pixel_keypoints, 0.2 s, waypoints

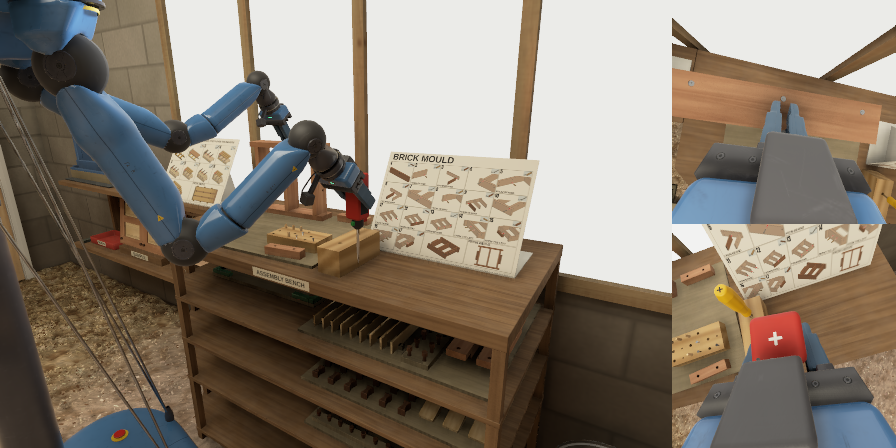R 57 -56 1019, 51 50 70, 73 18 -66, 46. L -175 -308 1544, 33 65 68, 83 13 -54, 12. Base. Camera 455, -3 -95 -30

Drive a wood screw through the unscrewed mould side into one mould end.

R498418503514461500533466506 L437331503454374501447374501 B500500500
